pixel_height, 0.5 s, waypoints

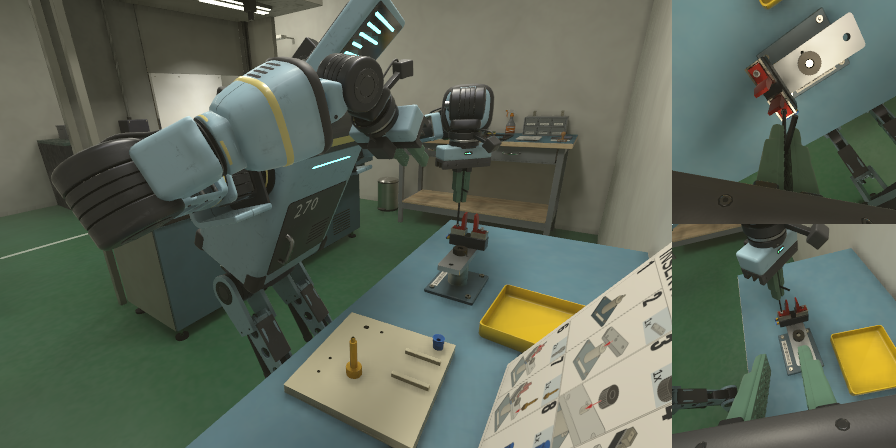R 134 108 621, 55 61 57, 75 -7 -65, 28. L 285 232 790, 1 100 1, -99 1 -12, 3. Base. Camera 434, -1 34 94, 100 4 0

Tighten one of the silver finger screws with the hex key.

R412158326500500500500 L459193208499477500497 B500500500
